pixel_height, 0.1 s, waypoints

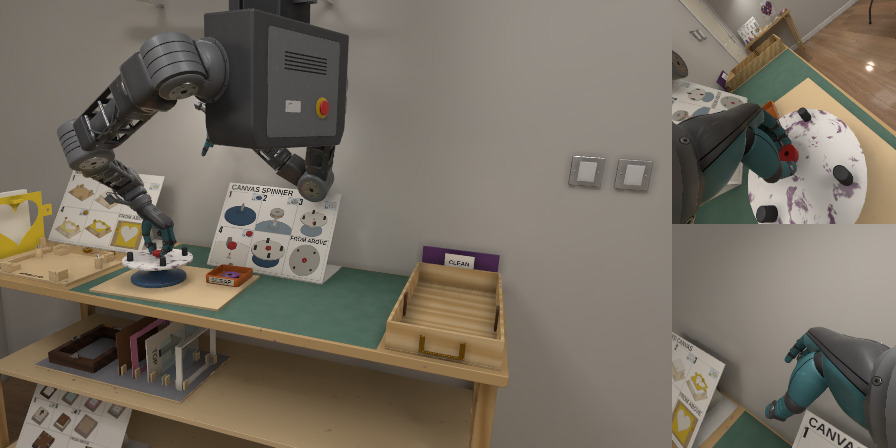R -428 145 1647, -46 85 25, 6 -25 97, 49, tips 15 3 125, 14 90 125, 6 44 74, -10 40 66. L -515 433 1381, 0 100 2, -97 -1 24, 23, tips 17 -28 124, 24 -66 125, 6 -65 124, -10 -43 56. Base. Camera 533, 1 23 97, 100 -5 0

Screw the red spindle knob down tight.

R208147388499499499501t500500500i500501500m500500500r500501499 L158250098498580501485t500487496i499507498m500503499r500501501 B500500500
